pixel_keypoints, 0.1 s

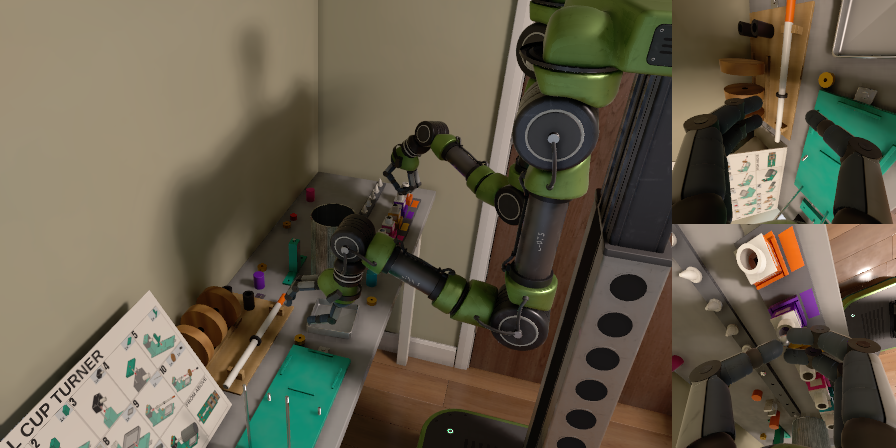R 198 -103 1795, -8 82 57, 79 40 -46, 1, tips 0 -10 129, 12 11 131, -12 6 130. L -73 185 1255, -69 48 55, 66 72 20, 47, tips 0 33 145, 12 -31 147, -12 -31 147. Base. Camera 1751, 2 -85 -53

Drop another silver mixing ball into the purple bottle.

R568402502560452501564453503t500501500i500497498m500500500 L503590500477642500454606499t500500500i500499500m500499500
